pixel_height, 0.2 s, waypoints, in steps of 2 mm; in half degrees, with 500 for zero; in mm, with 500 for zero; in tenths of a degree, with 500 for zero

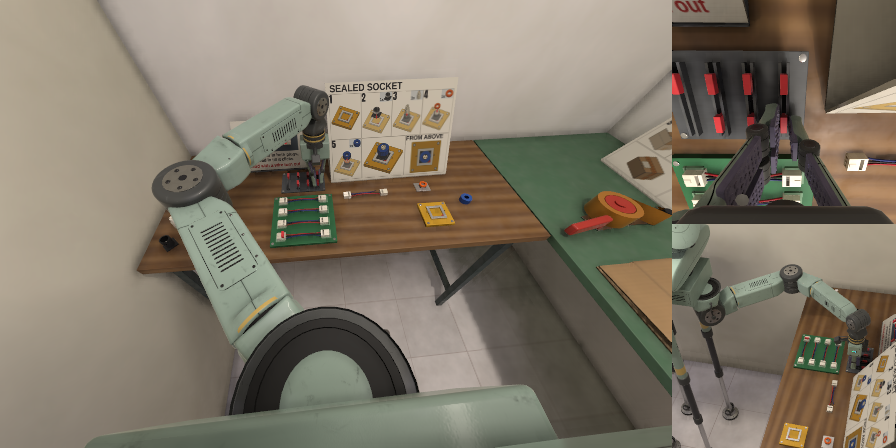R -62 510 585, 0 100 0, 100 0 10, 9. Base. Camera 1323, 0 79 61, 100 0 0

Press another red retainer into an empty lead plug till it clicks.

R317177407500500500491 B500500500
